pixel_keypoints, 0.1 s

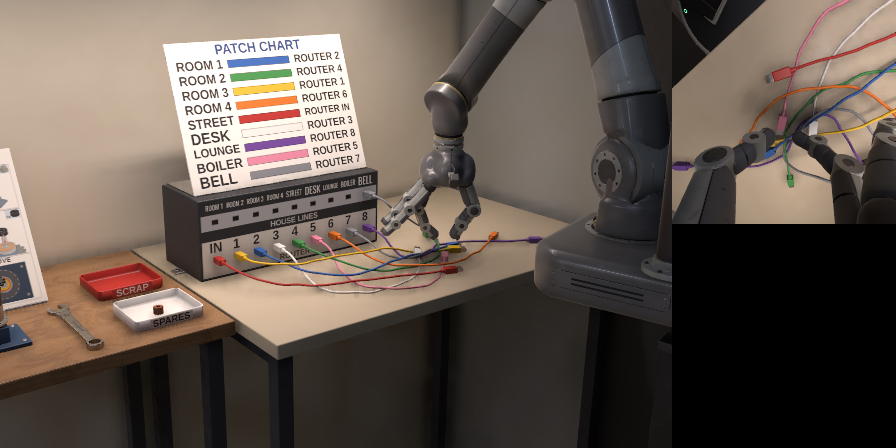R 226 11 1783, 0 93 37, -100 -1 3, 21, tips 0 -23 176, 30 121 160, 0 21 178, -30 119 162. Base. Camera 604, 0 -96 -29

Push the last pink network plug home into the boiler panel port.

R610432501619513501597513501t500500500i500504496m500500500r500503497
